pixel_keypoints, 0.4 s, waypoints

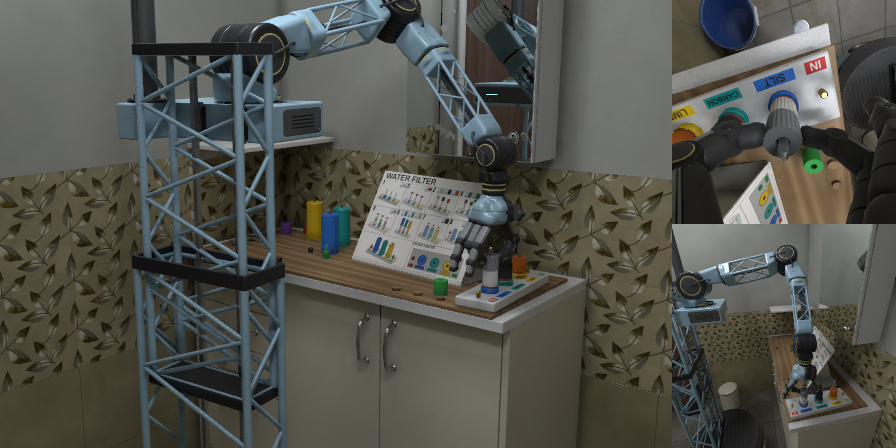R 393 97 2056, 0 98 21, -86 10 -50, 31, tips 0 -29 157, 30 94 176, 0 25 160, -30 95 176. Base. Camera 1493, 0 -98 -20

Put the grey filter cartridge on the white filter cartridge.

R654486500661553501643558499t500493500i500502499m500507500r500502499 B500500500
